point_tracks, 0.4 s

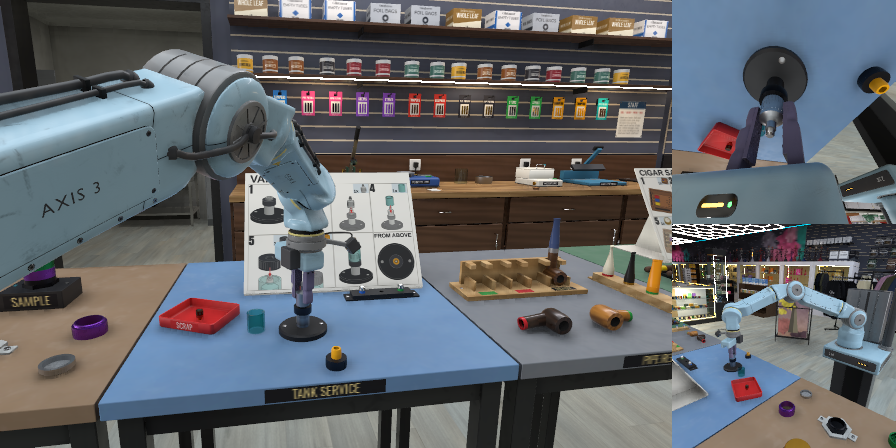R -54 129 727, -2 98 20, 62 17 -77, 24. Camera 348, 1 -98 -20
0: (305.4, 229.5, 0.703)
1: (298.3, 290.8, 0.744)
2: (312.1, 298.3, 0.710)

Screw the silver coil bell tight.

0: (302.7, 229.9, 0.701)
1: (299.9, 291.1, 0.744)
2: (305.1, 298.9, 0.708)
